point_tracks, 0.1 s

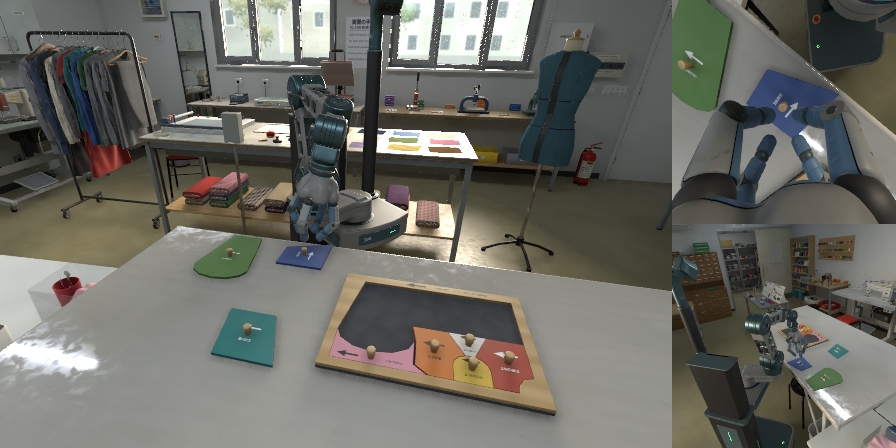R -68 19 927, -21 89 41, 90 33 -27, 38, tips 0 -28 157, 28 0 157, 0 29 158, -29 0 158. Base. Camera 516, 1 -89 -45
0: (317.8, 187.4, 0.878)
1: (299.4, 226.4, 0.934)
2: (319.0, 233.9, 0.919)
3: (0.000, -0.028, 0.157)
4: (0.028, 0.000, 0.157)
5: (0.000, 0.029, 0.158)
6: (-0.029, 0.000, 0.158)
base: (0.000, 0.000, 0.000)

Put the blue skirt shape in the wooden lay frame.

0: (316.1, 189.4, 0.886)
1: (297.7, 227.5, 0.944)
2: (317.0, 235.4, 0.928)
3: (0.000, -0.029, 0.157)
